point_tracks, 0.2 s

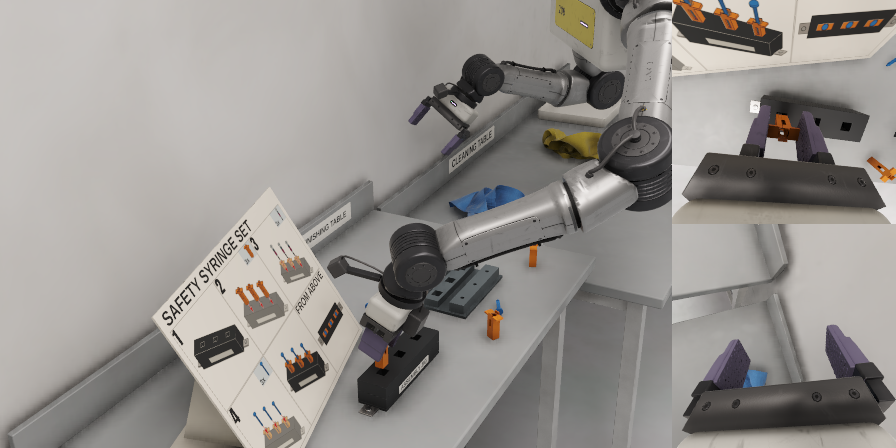R 215 -201 1987, -63 73 27, -67 -68 29, 94. L 65 178 1335, -28 76 59, 53 -39 75, 34. Base. Camera 837, -5 -90 -43
0: (466.0, 92.5, 1.955)
1: (448.4, 150.2, 1.970)
2: (412.9, 117.2, 2.004)
10: (403.8, 283.5, 1.265)
11: (386.5, 331.9, 1.356)
12: (369.1, 349.3, 1.315)
base: (0.000, 0.000, 0.000)

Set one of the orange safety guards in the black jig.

0: (466.0, 92.5, 1.955)
1: (448.4, 150.3, 1.970)
2: (412.9, 117.2, 2.004)
10: (403.9, 284.8, 1.266)
11: (385.9, 334.1, 1.354)
12: (370.1, 349.8, 1.318)
